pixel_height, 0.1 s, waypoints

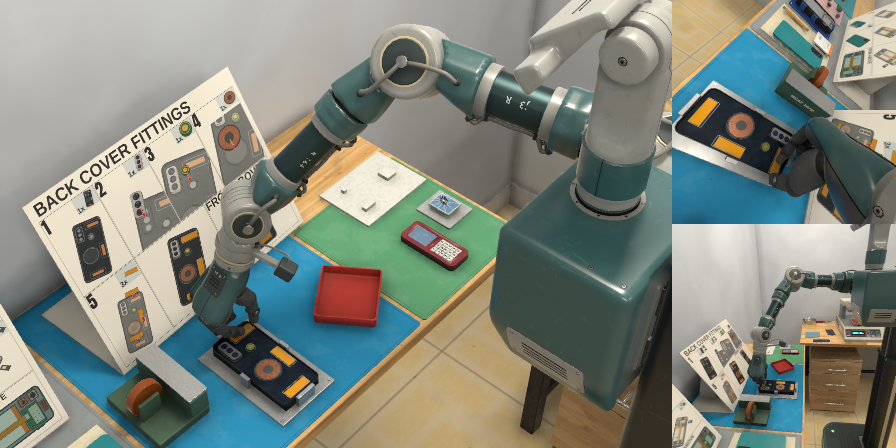R -162 1259 1042, 22 95 23, -72 31 -62, 10, tips 15 21 126, 17 49 123, 7 44 68, -10 41 61, -22 40 55. Base. Camera 1294, -1 70 71, 100 1 0

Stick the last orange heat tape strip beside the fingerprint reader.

R239327034500500500508t499491500i500501500m500500501r500500500l501500500 B500500500
